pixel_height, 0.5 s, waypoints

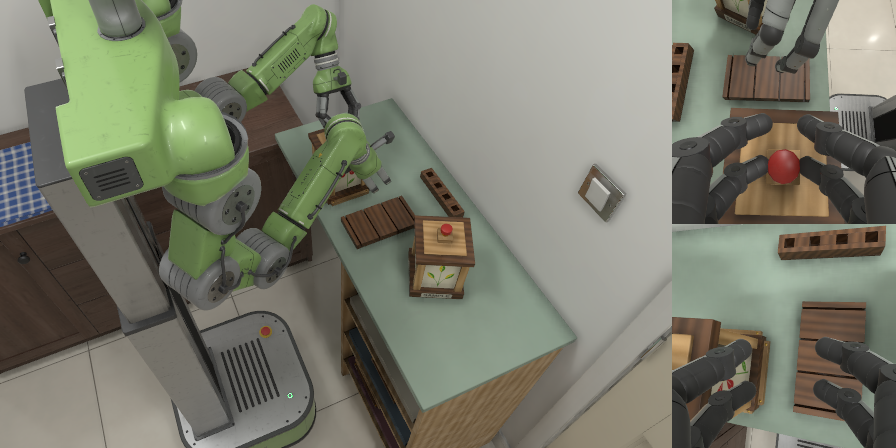R 85 1008 926, 28 87 40, 50 23 -84, 47, tips 18 -31 147, 18 31 146, -18 31 146, -18 -31 146. L 10 958 1041, 23 82 -52, -91 0 -41, 18, tips 18 17 147, 18 -17 147, -18 -19 147, -18 19 147. Base. Camera 1188, -1 80 60, 100 1 0

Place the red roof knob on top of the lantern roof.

R371171181500500500501m500500500r500500500 L341125229499500499501t500500500i500500500m500513496r500486495 B500500500
